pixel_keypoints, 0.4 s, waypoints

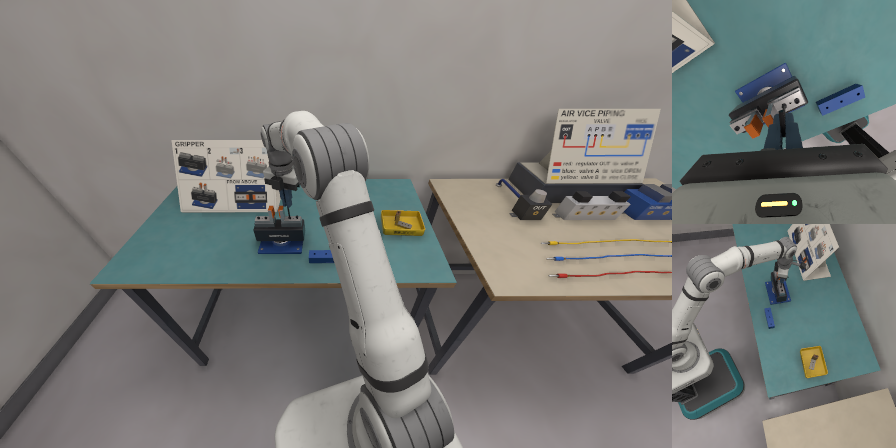R -163 -71 813, 0 75 66, 93 25 -28, 4. Base. Head -17 41. Camera 669, 0 -75 -66

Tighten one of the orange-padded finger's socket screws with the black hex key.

R445422506449469503453470507 B500500500 E500500
